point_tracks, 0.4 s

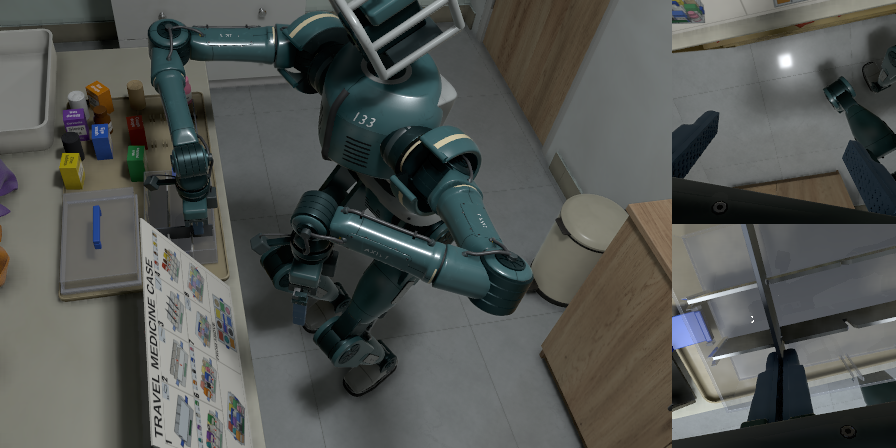R -300 7 1444, -8 62 78, -17 -78 61, 2. L -51 118 1175, -9 63 77, 20 -75 63, 110. Base. Camera 2008, 9 -63 -77
0: (192.8, 189.9, 1.351)
1: (197.7, 230.3, 1.437)
2: (197.2, 222.5, 1.451)
10: (310.1, 249.0, 1.082)
11: (314.0, 260.7, 1.216)
12: (297.5, 320.3, 1.133)
base: (0.000, 0.000, 0.000)

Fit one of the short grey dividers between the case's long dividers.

0: (193.6, 195.3, 1.364)
1: (198.2, 234.7, 1.451)
2: (197.8, 227.6, 1.463)
10: (310.2, 248.8, 1.082)
11: (314.0, 260.6, 1.216)
12: (297.5, 320.1, 1.133)
